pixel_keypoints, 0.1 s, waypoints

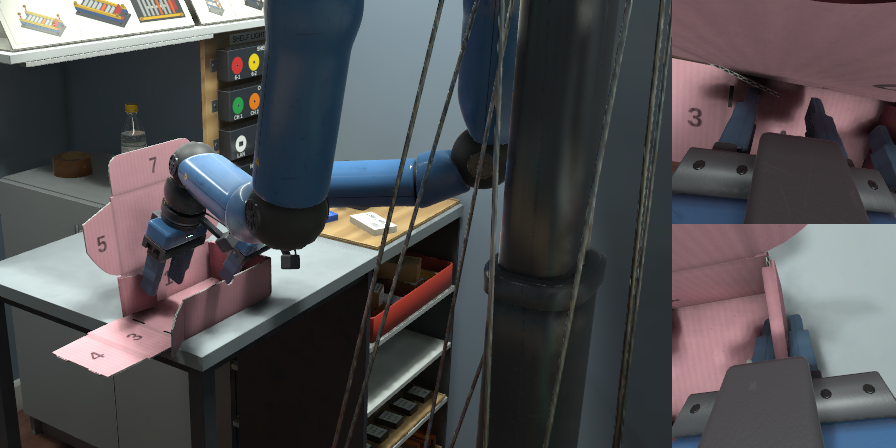R -183 86 1555, -45 66 60, 57 -31 77, 14. L -284 92 1445, -32 80 50, 56 -27 78, 50. Base. Camera 627, 2 -94 -33

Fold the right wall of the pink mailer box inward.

R425512503391580506401571503 L351472479340558470327566491 B500500501
